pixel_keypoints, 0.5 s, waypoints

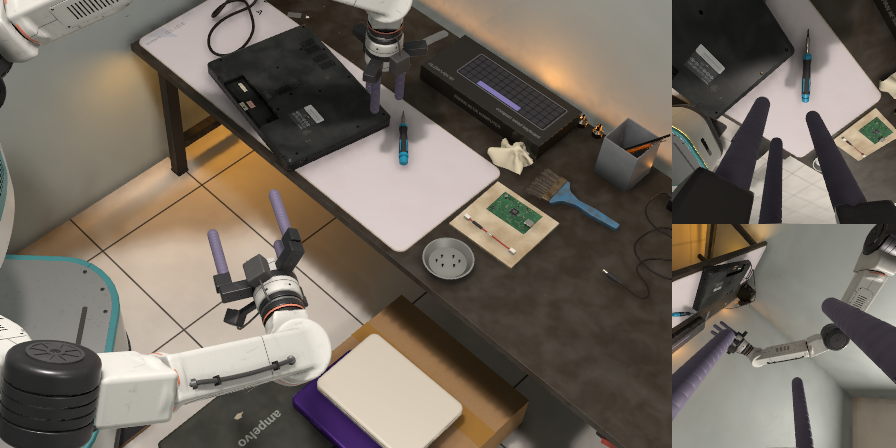R -122 4 1627, -27 -71 65, -96 22 -17, 116. L 86 -243 2021, -1 62 78, 99 -10 9, 51. Camera 1582, 3 -62 -78

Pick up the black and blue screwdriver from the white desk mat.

R438590500462488500376517500 L572245505587315504549314507
